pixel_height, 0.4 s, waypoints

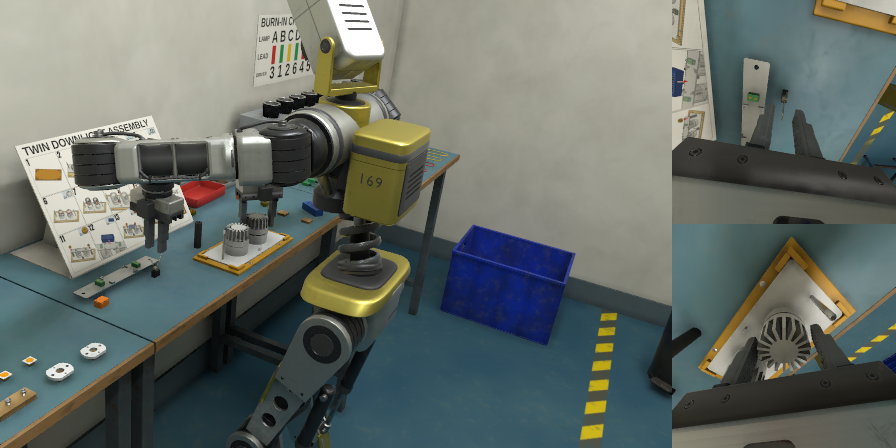R -122 653 1509, 0 100 0, 87 0 48, 67. L -321 634 1280, 0 100 0, 89 0 -47, 24. Base. Camera 713, 5 38 92, 99 -13 0

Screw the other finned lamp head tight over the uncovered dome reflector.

R256222060500394500500 B500500500
